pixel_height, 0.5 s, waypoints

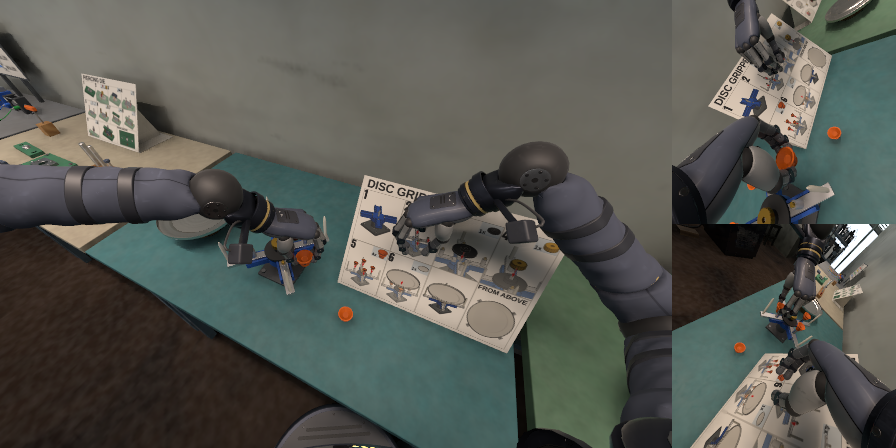R 160 372 290, 0 100 0, -96 0 29, 22, tips 15 28 125, 24 65 125, 6 65 125, -10 40 66, -21 39 60. L -67 407 295, 2 100 3, -94 3 -34, 22, tips 15 -27 124, 24 -64 125, 6 -64 125, -10 -42 56, -22 -42 51. Base. Head -3 46. Camera 585, 0 72 69, 100 0 0

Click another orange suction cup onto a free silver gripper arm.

R415248213500500500499t500500500i500500500m500500500r500500500l500500500 L280252155502480499485t501489498i499506498m500505498r500500500l500500500 B500500500 E500500
